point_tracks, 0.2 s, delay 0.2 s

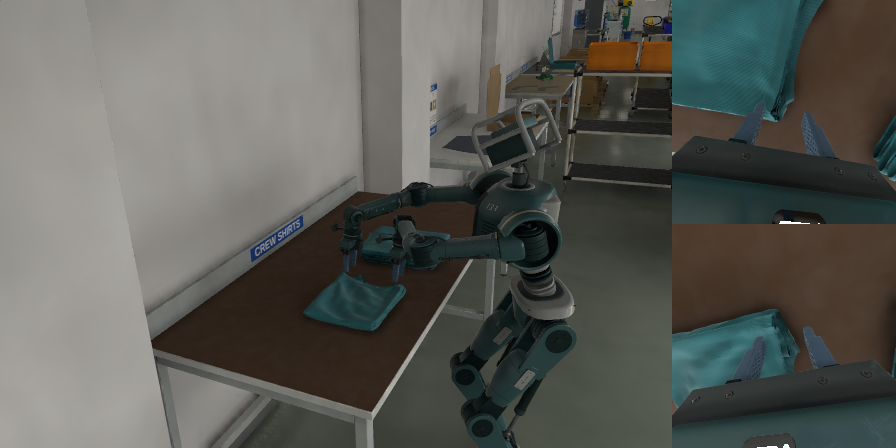R 53 161 2217, -6 93 36, 45 -30 84, 53. L 232 192 2121, -6 93 35, 45 -29 85, 52. Base. Camera 1829, -5 -93 -37
0: (350.5, 235.8, 2.174)
1: (344.4, 267.7, 2.186)
2: (352.5, 261.0, 2.247)
10: (400.3, 244.8, 2.079)
11: (400.6, 271.0, 2.152)
12: (393.7, 278.2, 2.091)
base: (0.000, 0.000, 0.000)

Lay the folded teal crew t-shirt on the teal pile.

0: (350.1, 237.7, 2.169)
1: (343.1, 269.9, 2.174)
2: (351.4, 264.0, 2.238)
10: (399.5, 247.5, 2.073)
11: (399.2, 274.5, 2.142)
12: (392.3, 281.0, 2.080)
